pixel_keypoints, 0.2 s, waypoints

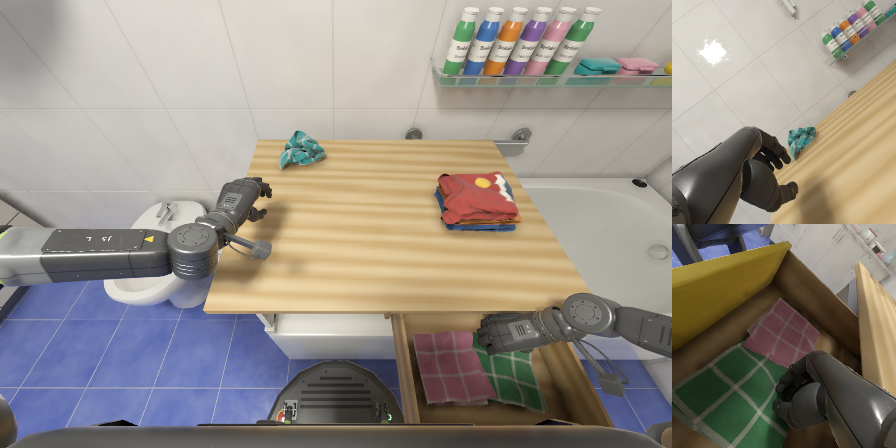R 387 299 594, 17 59 79, -98 11 13, 8, tips 15 36 124, 21 58 125, 4 58 125, -13 58 122, -27 61 110. L -171 -50 589, 12 3 99, -16 99 -1, 26, tips 15 -27 125, 21 -67 125, 4 -67 125, -13 -68 122, -28 -69 109. Base. Head 0 50. Camera 1365, 0 -61 -79

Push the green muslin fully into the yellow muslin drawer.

R682665493669683492654685494t500500500i500500500m500500501r500500500l499500499 L402456501426483501429451501t500500500i500499500m500500500r500500500l500500500 B499500500
